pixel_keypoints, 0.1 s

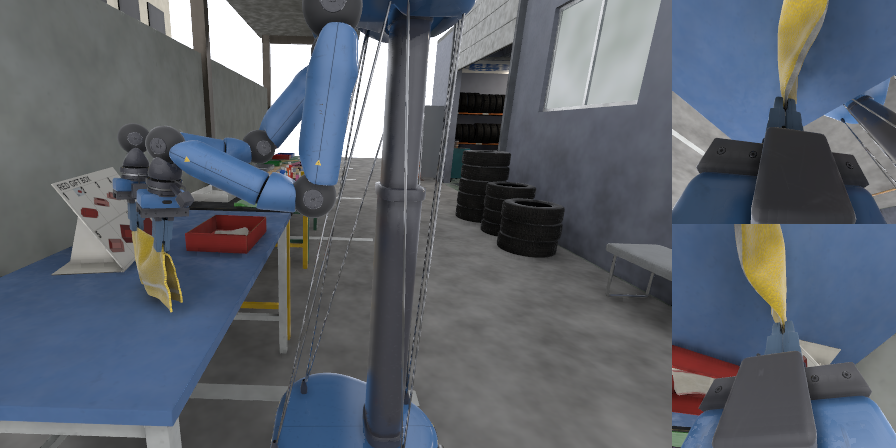R -523 5 938, -8 98 19, -75 6 -66, 5. L -390 46 800, -18 94 29, 76 -5 65, 5. Base. Camera 1232, 3 -97 -26

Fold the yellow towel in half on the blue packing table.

R290432480294502478288502482 L328452488329529486320530489 B500500500
